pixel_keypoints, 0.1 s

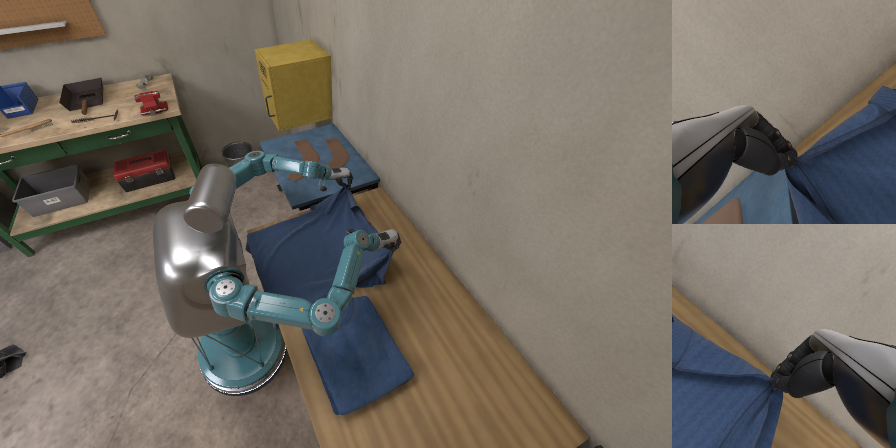R 222 90 1228, 36 50 79, 84 -54 -4, 0, tips 15 41 125, 22 48 125, 5 46 124. L 59 -180 1475, 36 50 79, -84 54 4, 0, tips 12 -40 124, 21 -46 124, 5 -49 126. Base. Camera 1924, -2 -67 -75

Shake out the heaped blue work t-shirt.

R551515518555539517559535517t506539477i495473485m501488493 L506423515512448514515444514t509460477i496525486m500515491 B500500500
